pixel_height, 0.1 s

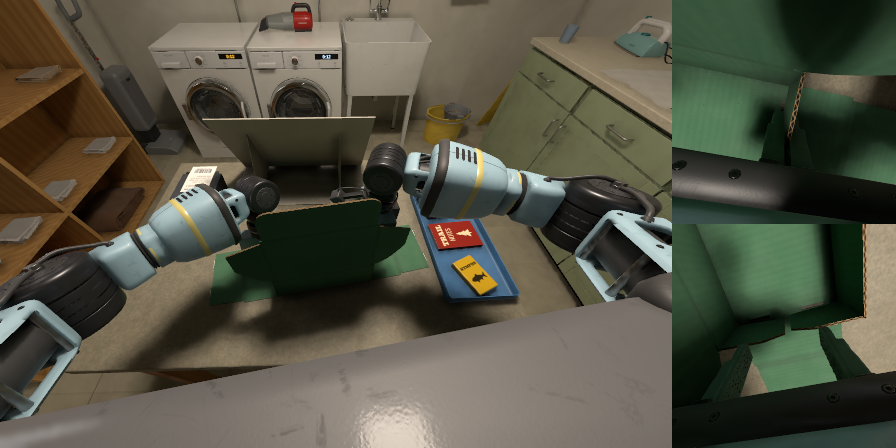R 85 493 351, -1 100 0, -17 0 99, 75. L -146 549 280, 7 91 -40, -99 0 -17, 2. Base. Head -10 52. Camera 577, 0 78 62, 100 0 0

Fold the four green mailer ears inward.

R370239074502501499499 L275273027501500500498 B500500500 E501500
